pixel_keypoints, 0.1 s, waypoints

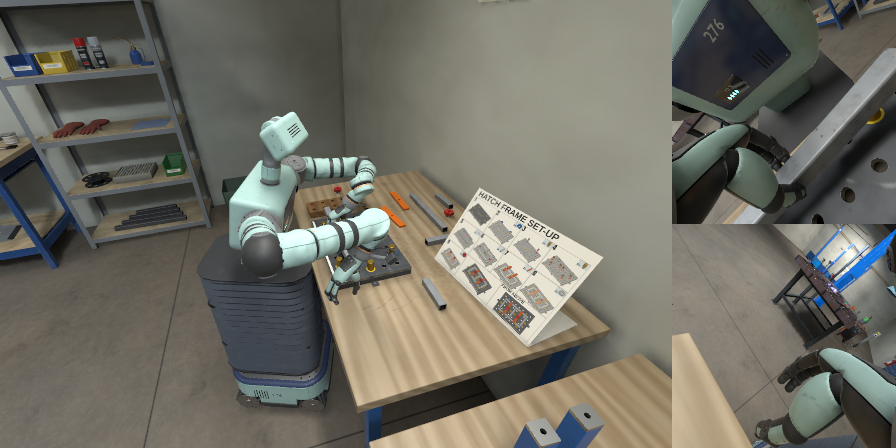R 25 189 856, 5 84 54, -87 31 -39, 45, tips 12 10 104, 18 68 105, 3 68 106. L 3 25 1240, 5 83 55, 96 -18 20, 19, tips 13 -23 104, 19 -55 105, 4 -55 106. Base. Camera 762, -5 -84 -54

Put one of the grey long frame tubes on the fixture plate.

R507552500520597501497614498t500499500i500500500m500501500 L498467498503507497497509500t502475490i498515495m500510496 B500501500
